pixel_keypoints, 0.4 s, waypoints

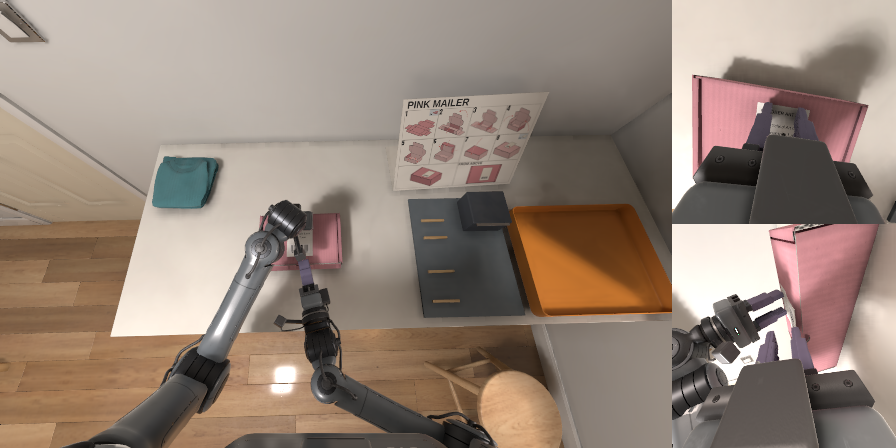R -87 119 728, -25 -83 50, 1 52 86, 22. L -110 -4 790, -1 3 100, 100 -3 1, 34. Base. Head 0 69. Camera 826, 0 -36 -93

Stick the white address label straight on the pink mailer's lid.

R510642428497561390498582473 L457504481473504484452505484
